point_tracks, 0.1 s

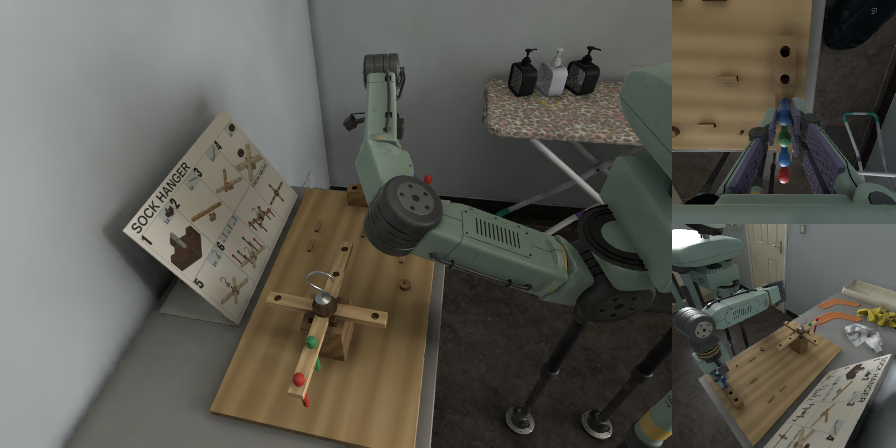R 111 -128 1017, 8 71 69, 23 -69 68, 16. Base. Camera 757, -9 -71 -70
0: (381.0, 125.8, 0.933)
1: (380.2, 174.1, 1.004)
2: (382.6, 165.1, 1.029)
base: (0.000, 0.000, 0.000)

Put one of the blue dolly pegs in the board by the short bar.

0: (380.5, 111.1, 0.907)
1: (380.3, 159.7, 0.983)
2: (381.7, 154.7, 0.997)
